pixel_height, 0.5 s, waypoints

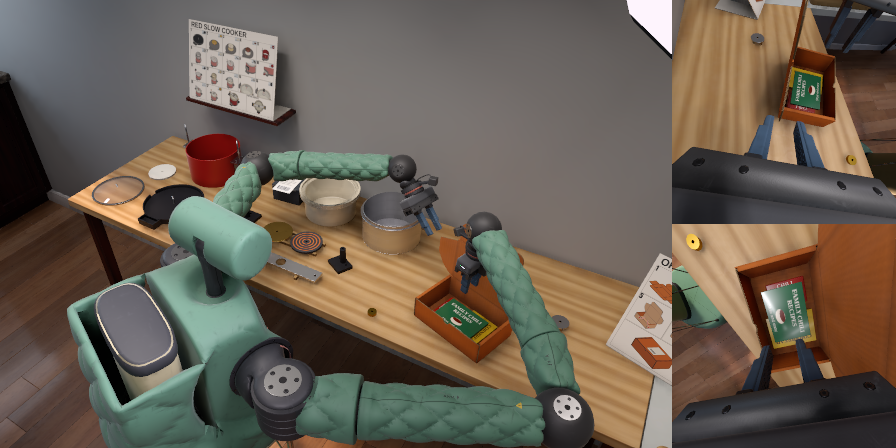R 346 1098 1120, -4 100 5, 77 -1 64, 33. L 274 1078 1347, 45 72 -53, -77 0 -64, 29. Base. Camera 1289, -1 62 79, 100 2 0

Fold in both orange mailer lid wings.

R499248321511500510500 L432228210 B500500500
